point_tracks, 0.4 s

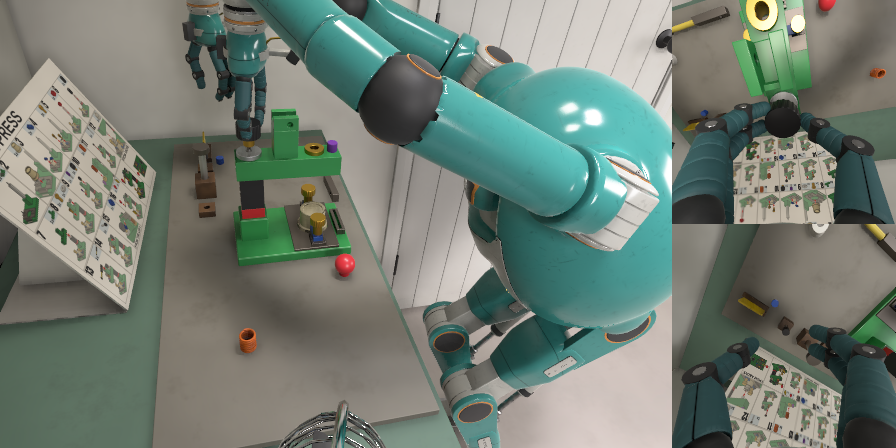R -253 -280 994, -5 79 61, 76 42 -49, 55, tips 0 -37 145, 12 35 147, -12 36 146. L -138 -160 771, -8 78 62, -4 62 -78, 31, tips 0 25 145, 12 -23 146, -12 -25 147. Base. Camera 599, 5 -79 -61
0: (204.4, 24.9, 0.921)
1: (199.8, 80.7, 1.012)
2: (223.1, 91.2, 0.976)
3: (0.000, -0.037, 0.145)
4: (0.012, 0.035, 0.147)
5: (-0.012, 0.036, 0.146)
10: (245.6, 46.3, 0.697)
11: (245.1, 129.9, 0.751)
12: (250.9, 115.1, 0.791)
13: (0.000, 0.025, 0.145)
14: (0.012, -0.023, 0.146)
15: (-0.012, -0.025, 0.147)
base: (0.000, 0.000, 0.000)

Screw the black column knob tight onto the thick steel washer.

0: (204.4, 24.9, 0.921)
1: (199.7, 80.7, 1.012)
2: (223.1, 91.3, 0.975)
10: (245.7, 49.6, 0.699)
11: (246.1, 130.4, 0.760)
12: (250.2, 119.8, 0.788)
13: (0.000, 0.007, 0.139)
14: (0.012, -0.010, 0.142)
15: (-0.012, -0.011, 0.143)
